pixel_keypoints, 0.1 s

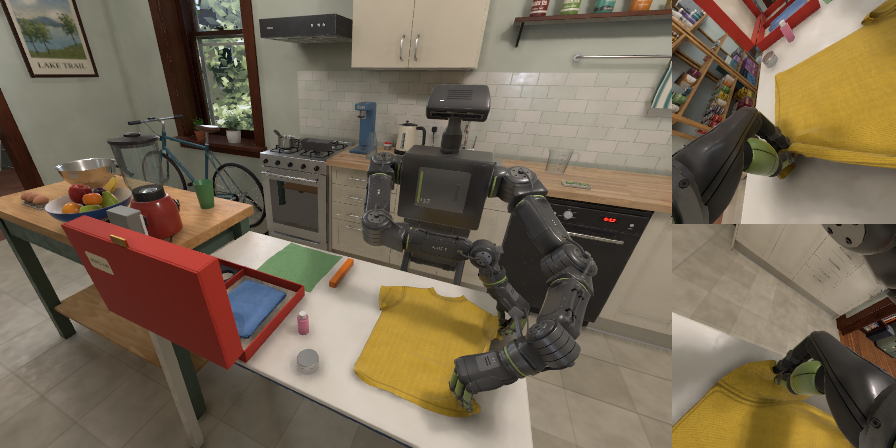R 463 280 828, -5 88 47, 77 34 -54, 0, tips 15 42 125, 23 53 126, 5 52 126, -13 47 122, -28 49 109. L 285 372 665, -4 88 47, 99 11 -12, 0, tips 16 -38 125, 22 -51 126, 5 -49 125, -13 -47 122, -27 -49 109. Base. Camera 1469, 1 -89 -45

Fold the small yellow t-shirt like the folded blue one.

R676590499660640498667644497t507546471i495471485m500486493r500500500l500500500 L641693500t506455472i496528485m500511493r500500500l500500500 B500500500
